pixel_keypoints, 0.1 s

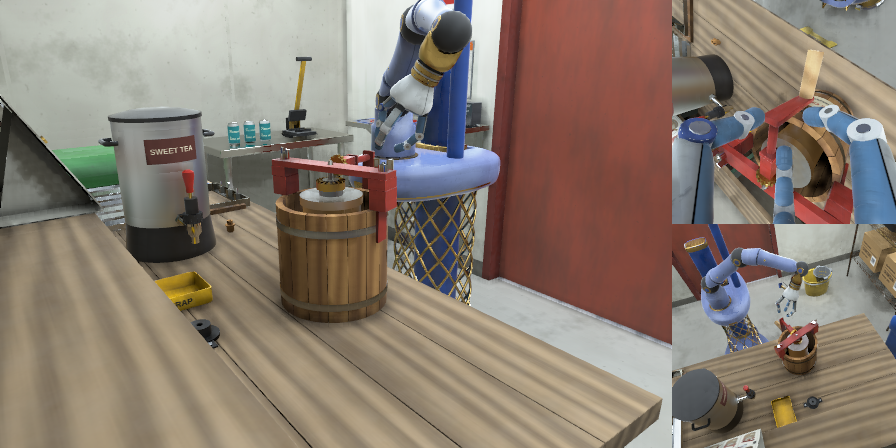R 108 -179 1093, -43 72 54, 42 69 -59, 44, tips 0 -30 146, 26 15 147, -26 15 147. Base. Camera 1266, -2 -95 -31

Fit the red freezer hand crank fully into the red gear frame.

R581261499546330493563353484t500499500i500500500m500500500
